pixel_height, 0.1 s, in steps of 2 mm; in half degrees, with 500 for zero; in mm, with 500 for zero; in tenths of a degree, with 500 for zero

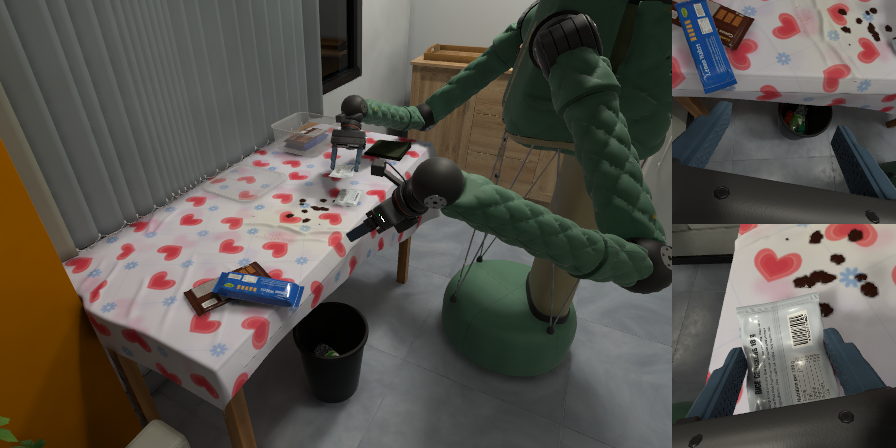R 13 586 1247, -18 72 -67, -97 0 25, 69. L 55 479 730, -52 71 47, 67 0 74, 89. Base. Camera 1430, -1 54 84, 100 3 0

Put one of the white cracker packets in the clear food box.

R344162428500500500499 L367224476 B500500500
